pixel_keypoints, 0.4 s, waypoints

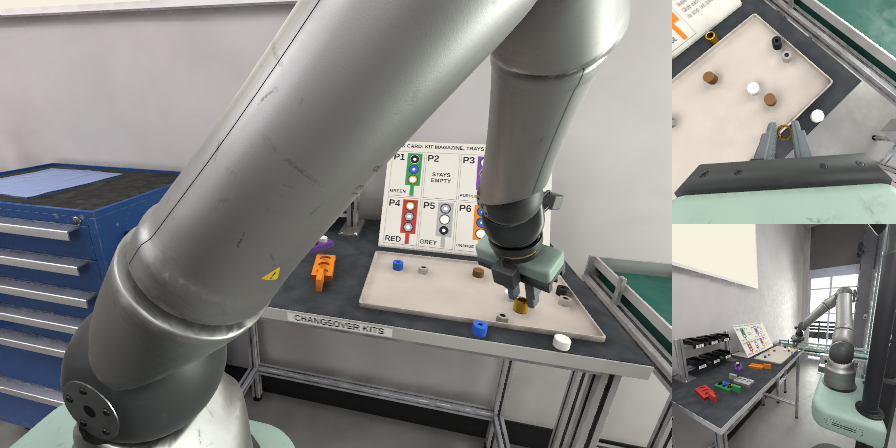R 313 120 586, 40 70 59, 60 28 -75, 21. Base. Camera 385, 1 -94 -35

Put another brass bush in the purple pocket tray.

R583498663594560630603566660 B500500500
